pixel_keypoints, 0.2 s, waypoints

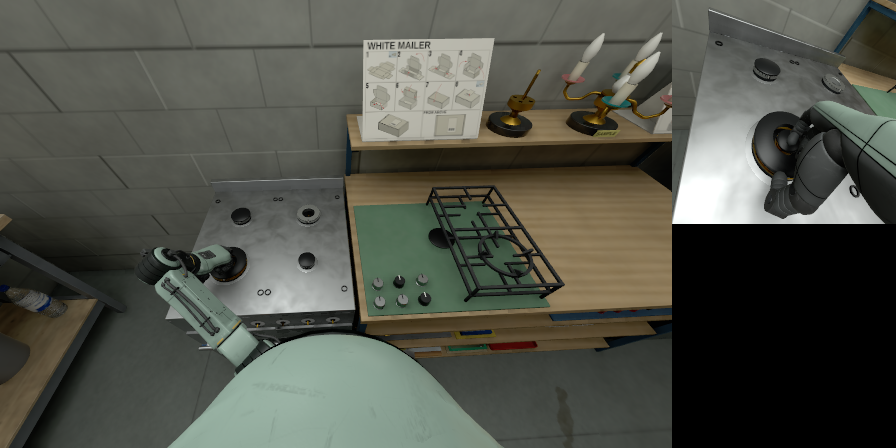R -406 160 813, -19 62 76, 54 -58 61, 29, tips 22 24 129, 22 91 131, 8 52 89, -13 49 79. Base. Head -1 50. Camera 1641, 0 -64 -77

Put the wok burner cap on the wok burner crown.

R370532467373567474383555467t500499500i500498500m500500501r500500501 B500500500
